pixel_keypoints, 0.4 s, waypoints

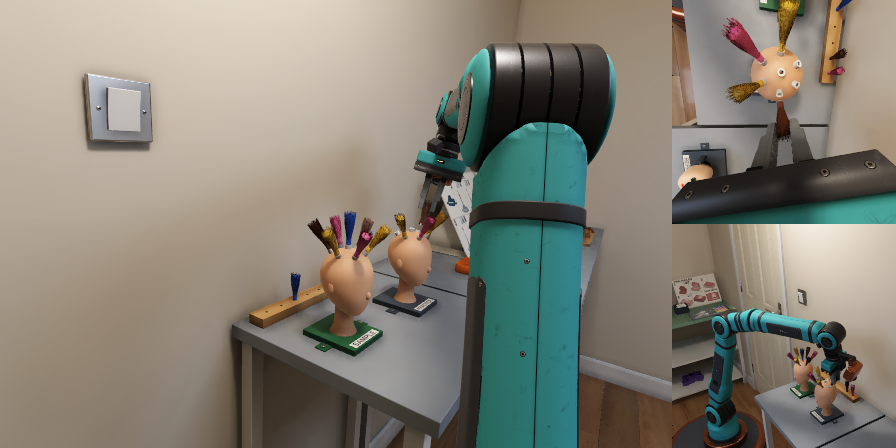R 219 -44 935, -27 95 17, -91 -31 28, 17. Camera 368, 5 -98 -21

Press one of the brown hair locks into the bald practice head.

R606400499593475502585471497
